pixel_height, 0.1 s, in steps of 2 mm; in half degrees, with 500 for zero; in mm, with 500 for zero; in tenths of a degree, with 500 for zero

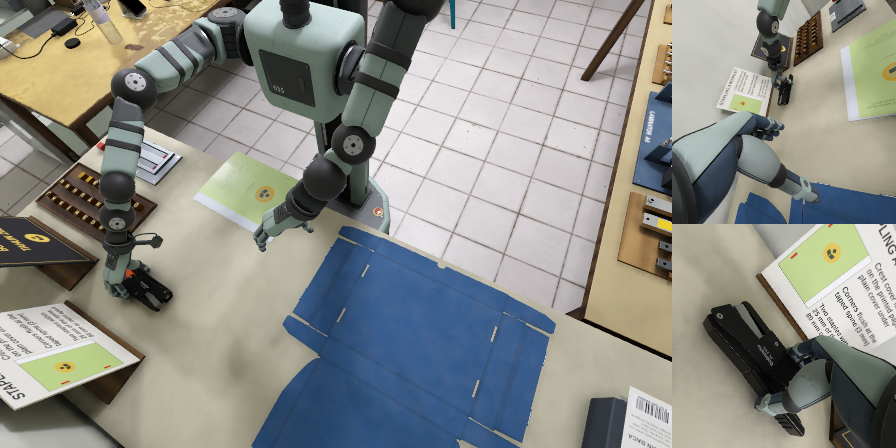R -565 793 286, -1 100 1, -46 0 -89, 63, tips 13 3 105, 17 82 106, 4 78 106, -10 78 103. L -143 611 317, 0 100 0, 98 0 19, 81, tips 12 10 103, 17 -89 104, 3 -89 105, -10 -90 103. Base. Camera 1606, -6 87 48, 100 6 0

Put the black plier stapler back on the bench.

R135281407500500500491t500499500i500501500m500501500r500501500 L285233498500500500500t500500500i500500500m500500500r500500500 B500500500
